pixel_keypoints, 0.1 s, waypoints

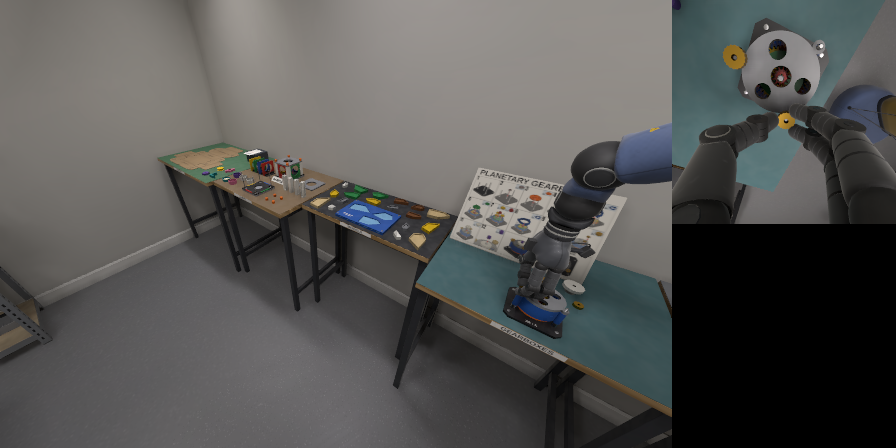R 527 173 667, 0 83 55, -33 52 -79, 12, tips 0 -18 176, 15 16 178, -15 17 178. Base. Camera 615, -1 -83 -56

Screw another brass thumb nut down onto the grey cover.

R708542498689589487686593510t500508497i500495498m500493498 B500500500
